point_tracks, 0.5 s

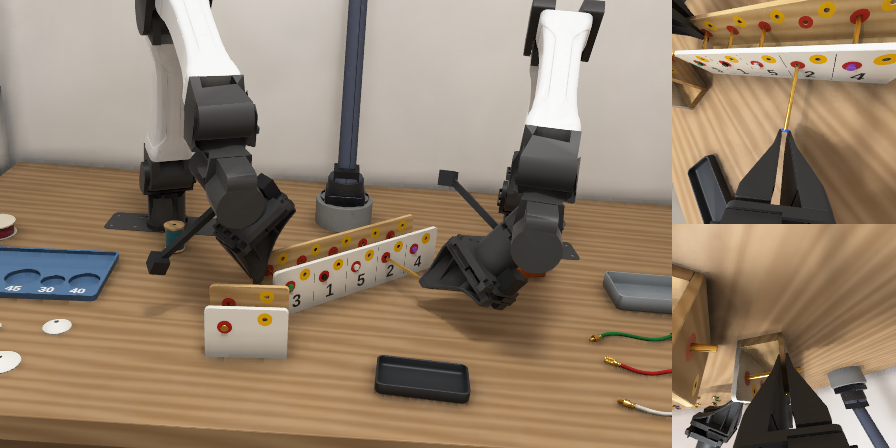R -112 71 977, 38 64 67, -61 -37 70, 6. L 129 78 981, -61 66 43, 69 19 69, 7. Camera 509, 6 -91 -41
0: (211.0, 218.6, 0.897)
1: (259.1, 278.4, 0.968)
2: (249.1, 270.6, 0.986)
10: (488.5, 221.7, 0.929)
11: (433.4, 280.3, 0.991)
12: (421.5, 277.6, 0.972)

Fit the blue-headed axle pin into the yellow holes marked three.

0: (210.9, 218.7, 0.897)
1: (257.9, 277.5, 0.970)
2: (250.2, 271.5, 0.984)
10: (483.1, 228.5, 0.910)
11: (425.0, 287.6, 0.967)
12: (416.2, 285.6, 0.953)
